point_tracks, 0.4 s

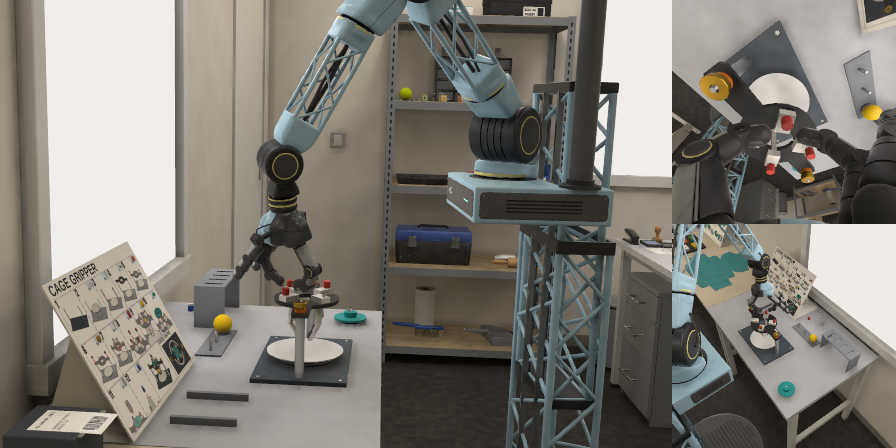R -101 133 1674, 5 94 34, -80 -17 58, 29, tips 0 -27 158, 30 122 159, 0 25 160, -30 122 159. Base. Camera 574, 3 -99 -15
0: (284.1, 232.8, 1.634)
1: (296.7, 287.5, 1.660)
2: (279.2, 282.6, 1.688)
3: (0.000, -0.027, 0.158)
4: (0.030, 0.122, 0.159)
5: (0.000, 0.025, 0.160)
6: (-0.030, 0.122, 0.159)
base: (0.000, 0.000, 0.000)

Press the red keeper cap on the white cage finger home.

0: (289.6, 235.3, 1.623)
1: (302.2, 290.3, 1.649)
2: (284.6, 285.2, 1.678)
4: (0.030, 0.125, 0.157)
6: (-0.030, 0.125, 0.157)
